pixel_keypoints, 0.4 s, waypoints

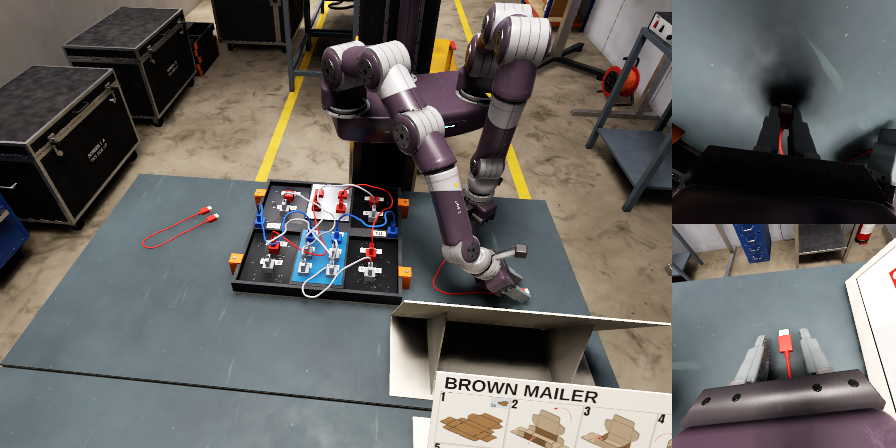R 444 155 1021, 77 45 46, 3 68 -73, 44. L 356 22 1136, 1 72 69, 54 58 -61, 17. Base. Camera 837, 0 -72 -69

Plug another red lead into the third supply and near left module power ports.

R650567504675582504684613504 L639460500632514505626508496
